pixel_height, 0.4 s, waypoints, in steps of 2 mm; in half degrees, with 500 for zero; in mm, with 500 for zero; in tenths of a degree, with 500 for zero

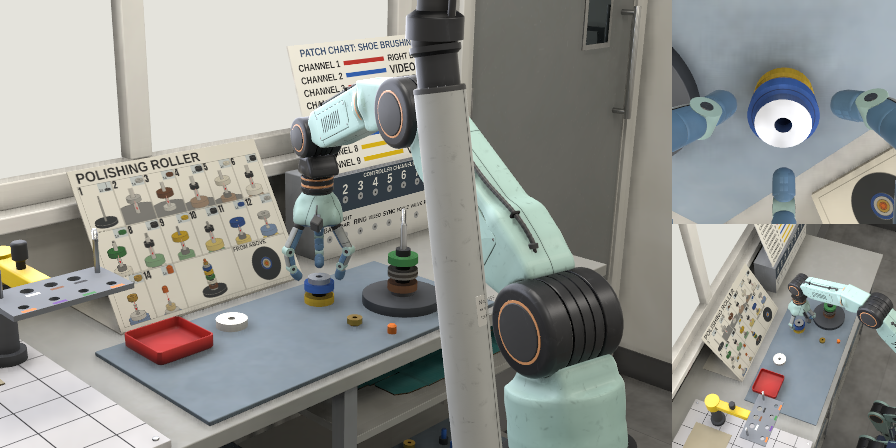R -32 584 1614, 1 100 0, -86 1 50, 70, tips 0 -43 146, 37 21 146, -37 21 147. Base. Camera 1457, 0 29 96, 100 0 0

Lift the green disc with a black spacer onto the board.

R368248463542499476500t500500500i501500500m499500500 B500500500
